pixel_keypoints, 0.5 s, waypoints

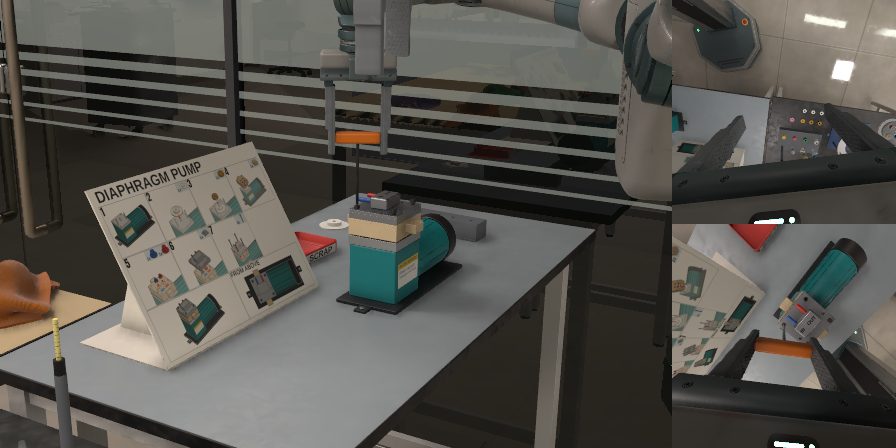R 38 -135 1636, 0 96 30, 100 0 -1, 79. L 46 -164 894, 0 95 30, -24 29 -93, 128. Base. Camera 640, 0 -96 -30

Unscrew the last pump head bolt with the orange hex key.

R521287501495389499546389504 L548097500 B500500500
